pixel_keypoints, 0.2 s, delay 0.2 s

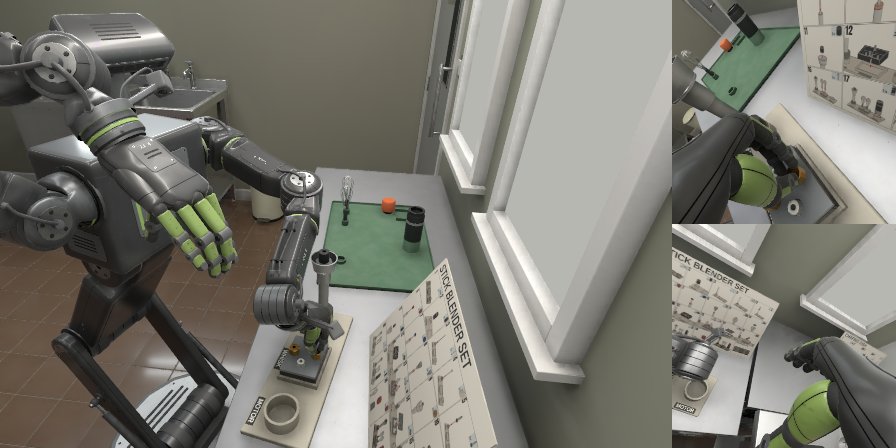R -182 27 489, -3 86 51, 92 23 -32, 96, tips 15 -12 123, 21 106 124, 4 106 125, -13 107 122, -28 104 102. L -43 258 829, -3 86 51, -46 44 -77, 2, tips 16 -38 124, 23 -56 125, 6 -54 124, -10 -40 66, -22 -39 60. Base. Camera 721, 3 -86 -51

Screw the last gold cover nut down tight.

R337394500317515500392549500 L479620504472687510485682498t499499500i500500500m500497502r500500500l500500500 B500500500
